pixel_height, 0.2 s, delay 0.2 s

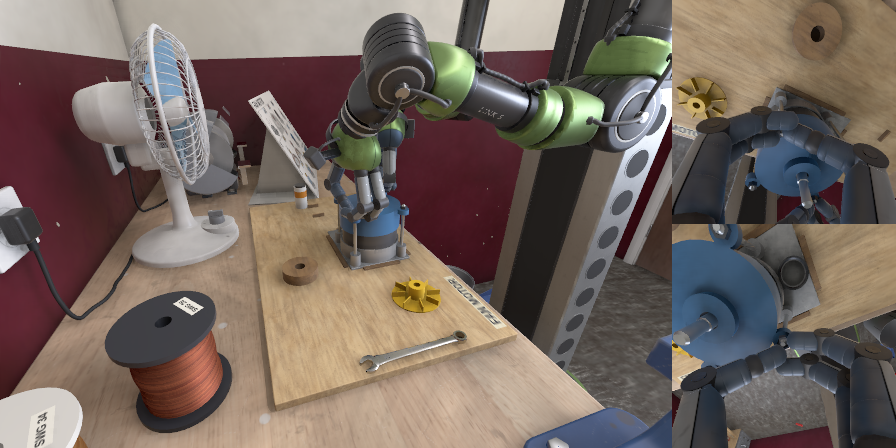R 90 215 574, 0 100 -6, 6 6 100, 0, tips 0 -6 128, 12 11 131, -12 -1 127. L 18 215 461, -3 100 5, -60 -6 80, 0, tips 0 7 128, 12 3 127, -12 -11 131. Base. Camera 322, -2 44 90, 100 3 0

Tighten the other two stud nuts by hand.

R385191107500500500500t500499500i500500500m500501500 L351217107500500500501t500501500i500499501m500500500 B500500500
